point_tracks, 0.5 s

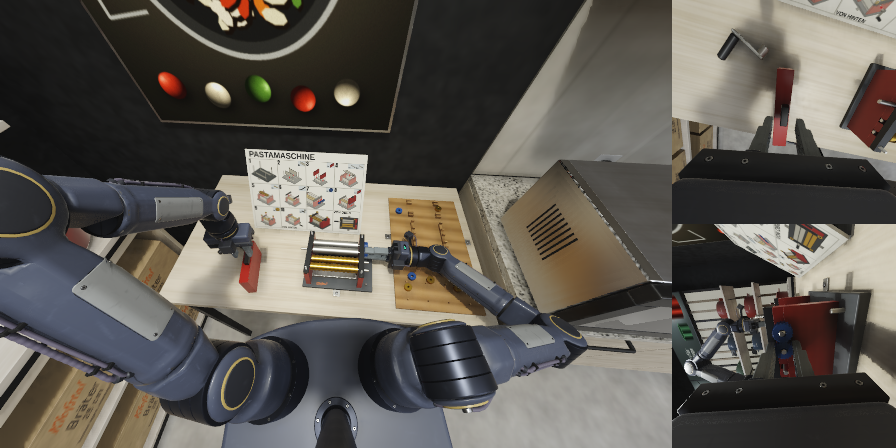R 105 96 737, -100 -7 5, 0 58 82, 23. L -281 86 672, 0 57 82, 100 -6 4, 32. Base. Head -3 55. Camera 1596, 0 -57 -82
0: (403.7, 254.8, 0.732)
1: (367.6, 248.9, 0.719)
2: (366.1, 255.1, 0.755)
10: (225.3, 229.7, 0.574)
11: (250.2, 251.1, 0.673)
12: (232.7, 252.3, 0.671)
base: (0.000, 0.000, 0.000)
head: (-0.060, 0.959)

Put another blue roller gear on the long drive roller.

0: (403.9, 254.5, 0.732)
1: (368.1, 247.7, 0.713)
2: (366.0, 256.1, 0.761)
10: (225.3, 229.7, 0.574)
11: (250.3, 251.1, 0.673)
12: (232.7, 252.4, 0.671)
head: (-0.058, 0.958)
